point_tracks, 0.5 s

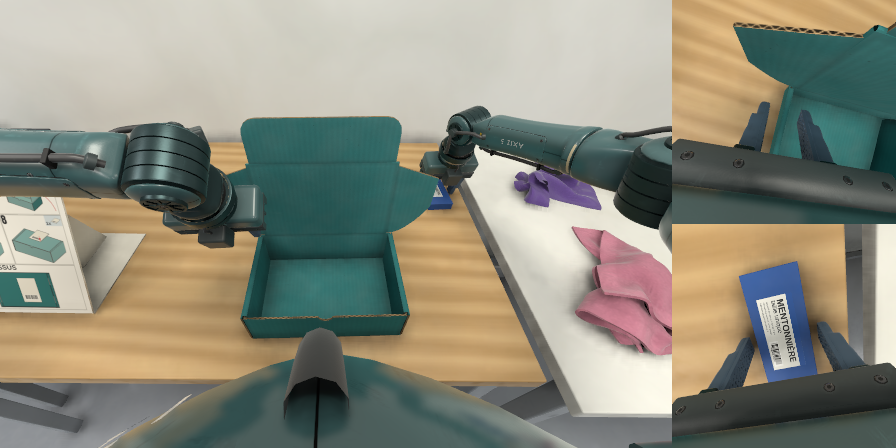R 253 -88 716, -1 48 88, 100 -6 4, 76. L -150 10 444, -2 28 96, 100 -5 4, 34. Base. Head -3 47. Camera 478, 0 -69 -73
0: (450.9, 156.8, 0.611)
1: (415.2, 189.7, 0.714)
2: (451.8, 187.8, 0.718)
10: (209.7, 203.0, 0.328)
11: (257.7, 228.2, 0.445)
12: (223.2, 230.0, 0.443)
base: (0.000, 0.000, 0.000)
head: (-0.048, 0.812)

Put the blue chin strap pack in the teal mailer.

0: (450.9, 156.8, 0.611)
1: (416.9, 189.6, 0.715)
2: (450.2, 187.9, 0.718)
head: (-0.051, 0.811)
